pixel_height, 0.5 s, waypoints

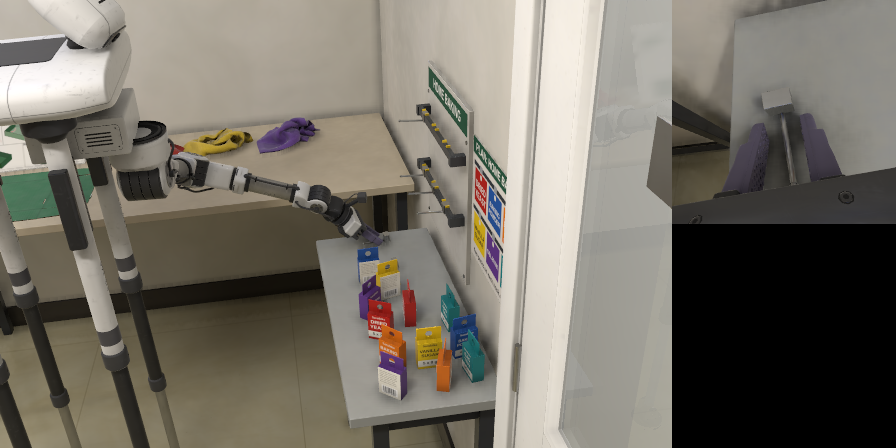R 45 1077 1850, 71 69 14, 19 0 -98, 30. Base. Camera 1093, -3 48 87, 100 7 0

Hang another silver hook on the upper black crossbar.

R375237016500500500470 B500500500
